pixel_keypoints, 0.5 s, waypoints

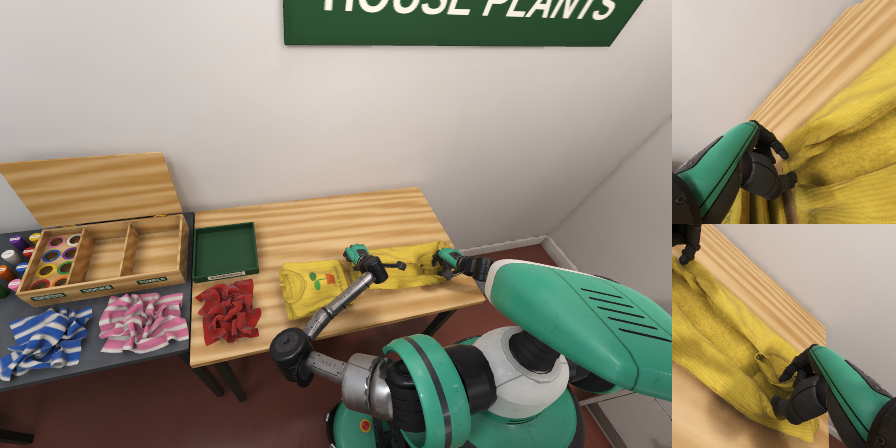R 373 163 1136, -13 56 82, -30 -81 50, 11, tips 15 29 124, 15 65 125, 6 44 73, -10 40 66, -21 39 60. L 69 143 1124, -25 50 83, 16 87 -47, 11, tips 15 -28 125, 15 -65 125, 7 -43 75, -10 -41 65, -22 -39 60. Base. Camera 971, 10 -64 -76

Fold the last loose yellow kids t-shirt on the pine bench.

R615542489607579476599566484t500495500i500505500m500500501r500500500l500500500 L530531488522570465520557479t500505500i500495500m500500500r500500501l500500500 B500500500
